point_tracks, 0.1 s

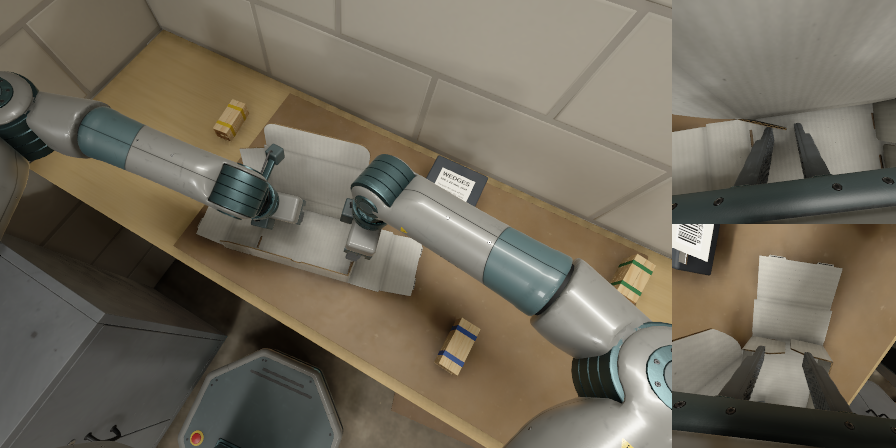R 43 34 710, -8 32 94, -29 90 -33, 59. L -102 -23 776, 17 10 98, 95 23 -19, 33. Base. Camera 764, -1 -36 -93
0: (365.6, 220.4, 0.597)
1: (360.9, 222.2, 0.724)
2: (350.5, 257.4, 0.697)
10: (270.6, 204.7, 0.659)
11: (300.5, 215.6, 0.771)
12: (278.7, 210.4, 0.781)
base: (0.000, 0.000, 0.000)

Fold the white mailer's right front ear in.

0: (365.3, 223.3, 0.609)
1: (360.5, 225.2, 0.736)
2: (350.2, 260.5, 0.708)
10: (276.1, 201.8, 0.661)
11: (304.7, 212.1, 0.775)
12: (282.9, 206.9, 0.784)
